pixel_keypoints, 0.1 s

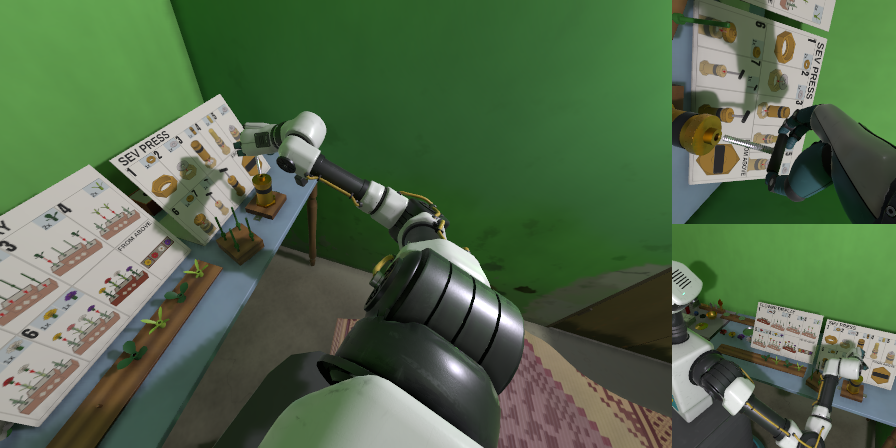R -224 -214 689, -32 -24 92, -94 17 -28, 45, tips 16 18 124, 24 85 126, 6 72 125, -10 43 56, -22 42 51. Base. Head -56 47. Camera 624, 7 -65 -75

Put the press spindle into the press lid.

R422385506430386502411389509t502518497i498481498m501502501r500499500l501500500
